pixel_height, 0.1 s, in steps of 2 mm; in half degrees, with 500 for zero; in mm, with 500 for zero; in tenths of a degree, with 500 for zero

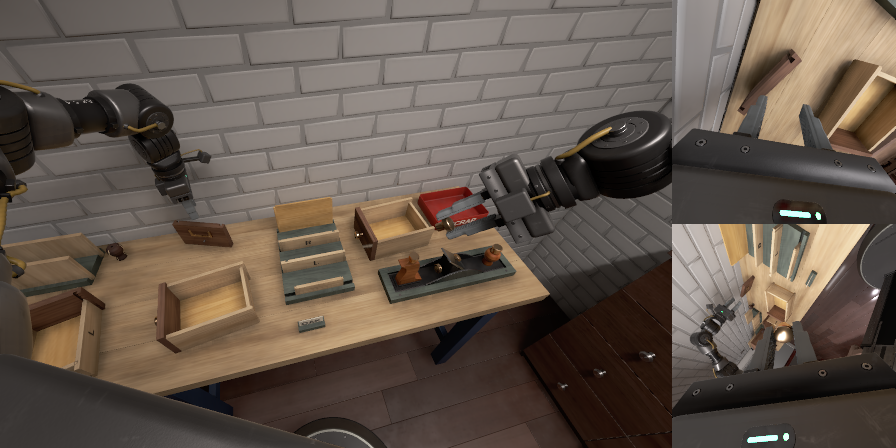R 185 320 292, -69 71 15, 50 62 -61, 24. L -401 526 533, 0 100 -1, 47 -1 -88, 45. Base. Camera 1572, 0 74 67, 100 0 0

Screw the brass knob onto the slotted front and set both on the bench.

R449222626500500500476 L191211509501550500500
